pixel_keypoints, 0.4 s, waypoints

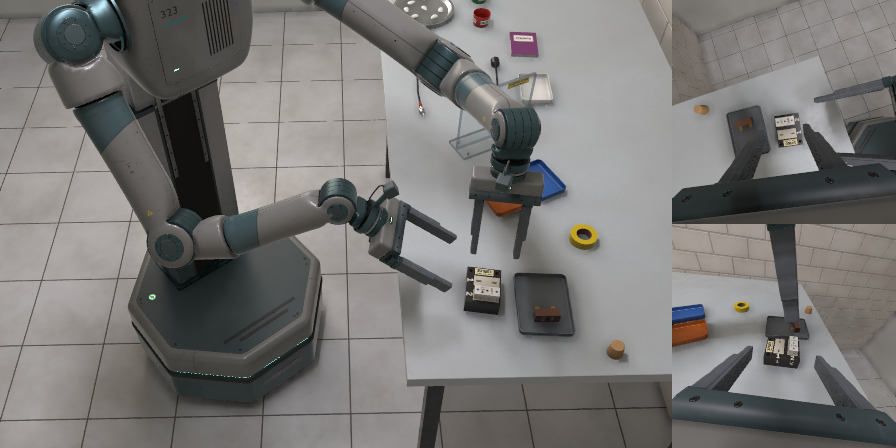R 221 74 1563, 84 45 30, -17 74 -65, 114. L 308 47 1506, -2 83 56, -99 -11 13, 70. Camera 1332, -2 -66 -75

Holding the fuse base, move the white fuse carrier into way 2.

R557509497608512498603589497 L667449496635525496682533496
